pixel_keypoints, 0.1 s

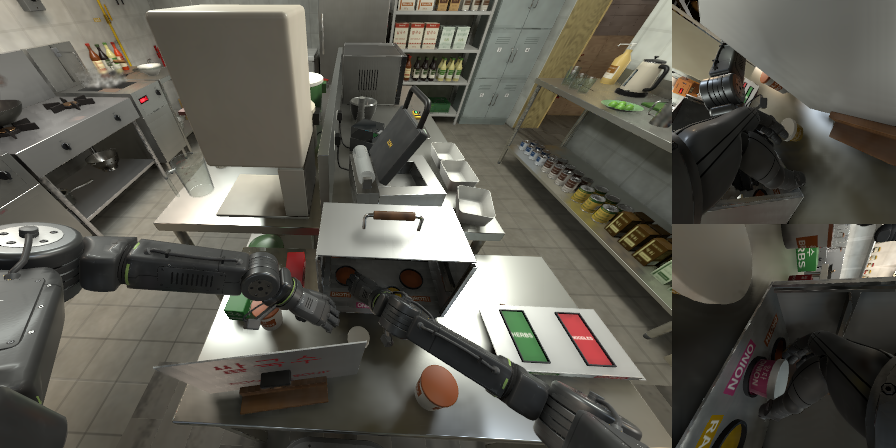R 88 187 701, 27 6 96, -92 -28 28, 67, tips 12 -1 105, 17 79 105, 3 79 106, -11 79 102, -23 79 90. L -46 232 565, 3 59 81, -95 -23 20, 50, tips 12 -8 105, 18 -70 106, 3 -70 106, -11 -70 102, -23 -72 92. Base. Camera 672, 0 -72 -70

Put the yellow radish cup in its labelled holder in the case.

R521608455545601460513583465t500500500i500500500m500501500r500500500l500500500 L474622500465638501494654499t500500500i500500500m500500500r500499500l500500500 B500500500
